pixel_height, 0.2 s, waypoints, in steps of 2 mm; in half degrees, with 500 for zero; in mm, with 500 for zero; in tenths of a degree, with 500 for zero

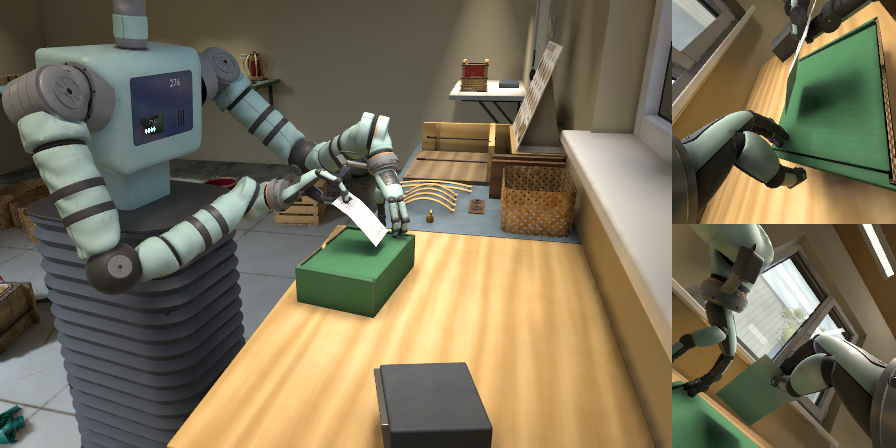R 8 318 974, 85 42 -32, 40 -91 -15, 0, tips 13 36 104, 17 44 105, 3 44 105. L 101 397 1033, 1 100 1, -40 0 92, 44, tips 13 -13 104, 18 -70 106, 3 -68 105. Base. Camera 1279, -1 35 94, 100 2 0

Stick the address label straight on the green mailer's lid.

R345199481500500500501t502517492i499487494m500495497 L390229438501500501501t500500500i500500500m501499502 B497500500
